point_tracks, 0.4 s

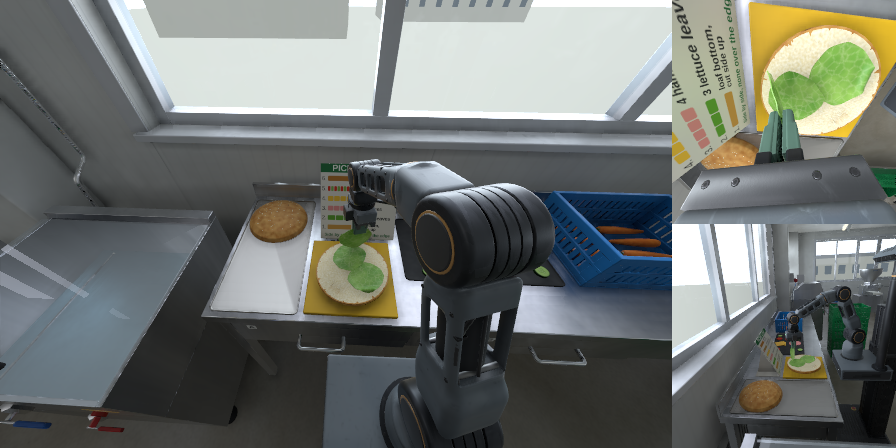R 70 14 677, 0 69 72, 23 70 -67, 3. Base. Camera 648, 0 -70 -72
0: (361.7, 196.5, 0.590)
1: (357.3, 224.9, 0.685)
2: (359.5, 230.3, 0.669)
base: (0.000, 0.000, 0.000)

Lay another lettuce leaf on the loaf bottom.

0: (338.0, 214.3, 0.571)
1: (336.9, 240.6, 0.667)
2: (337.8, 247.5, 0.649)
